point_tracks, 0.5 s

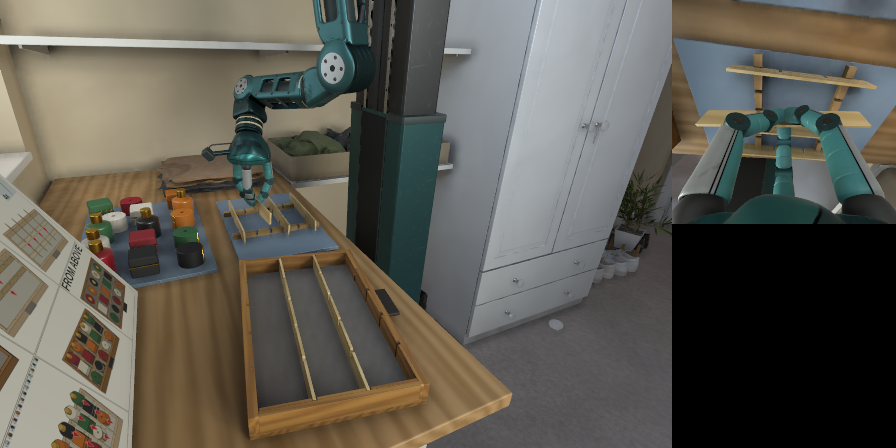R -197 -58 915, -2 90 43, 0 -43 90, 0, tips 0 -7 151, 6 4 151, -10 6 153. Base. Camera 1179, 3 -91 -42
0: (248.3, 148.6, 0.864)
1: (251.0, 200.2, 0.906)
2: (252.7, 197.0, 0.925)
3: (0.000, -0.007, 0.151)
4: (0.006, 0.004, 0.151)
5: (-0.010, 0.006, 0.153)
base: (0.000, 0.000, 0.000)

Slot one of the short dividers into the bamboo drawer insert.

0: (226.5, 146.7, 0.753)
1: (232.2, 205.9, 0.793)
2: (231.0, 201.6, 0.814)
3: (0.000, 0.005, 0.143)
4: (-0.011, -0.006, 0.139)
5: (0.013, -0.007, 0.138)
